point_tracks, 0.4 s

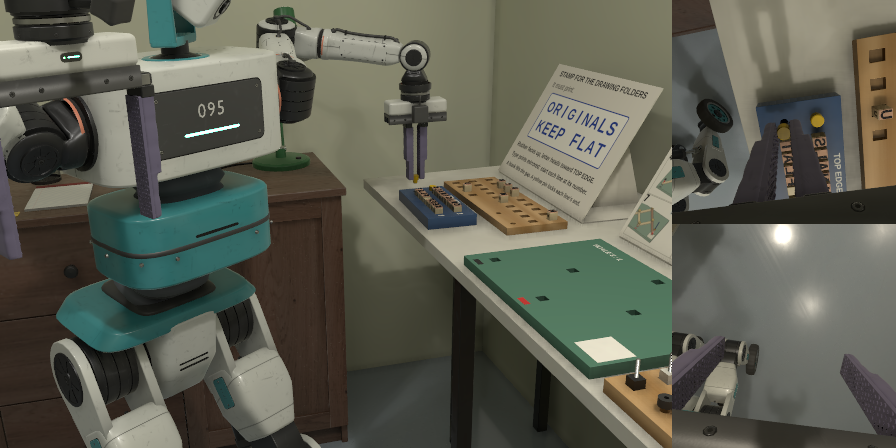R -233 -1 671, 3 94 33, -70 26 -67, 128. L 178 -114 1625, 4 94 33, 98 -10 17, 14. Base. Camera 500, -3 -94 -33
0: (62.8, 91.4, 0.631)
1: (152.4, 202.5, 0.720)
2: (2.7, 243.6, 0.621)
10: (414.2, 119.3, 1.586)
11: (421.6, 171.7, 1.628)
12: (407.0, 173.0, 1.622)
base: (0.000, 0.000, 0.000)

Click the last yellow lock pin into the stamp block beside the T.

0: (62.8, 91.9, 0.631)
1: (152.4, 203.0, 0.720)
2: (2.7, 244.2, 0.621)
10: (414.6, 121.4, 1.586)
11: (418.9, 173.9, 1.628)
12: (410.3, 174.6, 1.624)
